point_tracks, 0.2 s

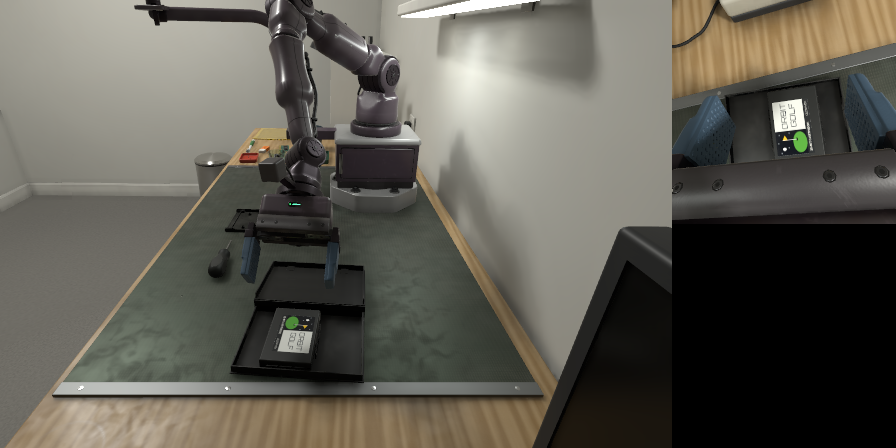R -60 64 488, -8 90 -43, -100 -6 6, 94. Camera 1147, 1 -89 -45
0: (299.5, 192.0, 0.540)
1: (332.3, 275.4, 0.485)
2: (244.9, 269.4, 0.492)

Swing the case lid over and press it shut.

0: (311.1, 196.4, 0.541)
1: (341.1, 281.7, 0.486)
2: (253.4, 270.3, 0.488)
